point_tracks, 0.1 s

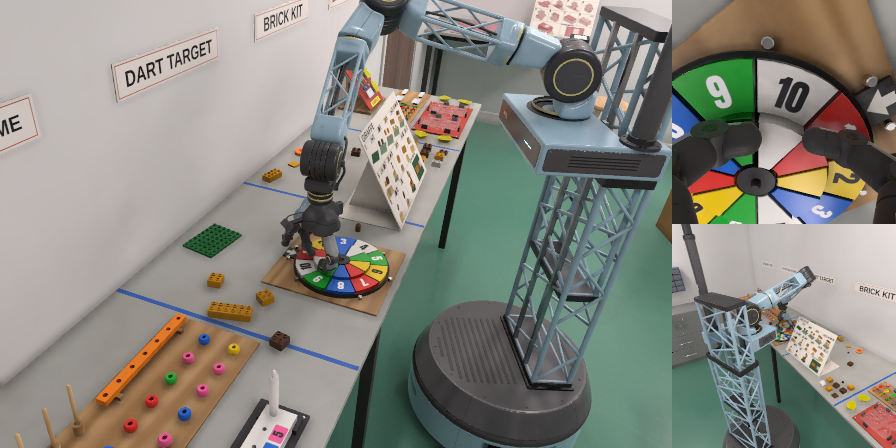R -48 89 1354, -6 83 55, -55 -49 68, 31, tips 0 -30 158, 30 105 171, 0 24 160, -30 106 171. Base. Camera 826, 6 -85 -53
0: (317.8, 218.7, 1.288)
1: (321.2, 264.4, 1.337)
2: (310.4, 253.5, 1.371)
3: (0.000, -0.030, 0.158)
4: (0.030, 0.105, 0.171)
5: (0.000, 0.024, 0.160)
6: (-0.030, 0.106, 0.171)
base: (0.000, 0.000, 0.000)

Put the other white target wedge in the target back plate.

0: (317.8, 218.5, 1.287)
1: (321.0, 264.0, 1.337)
2: (310.6, 253.5, 1.370)
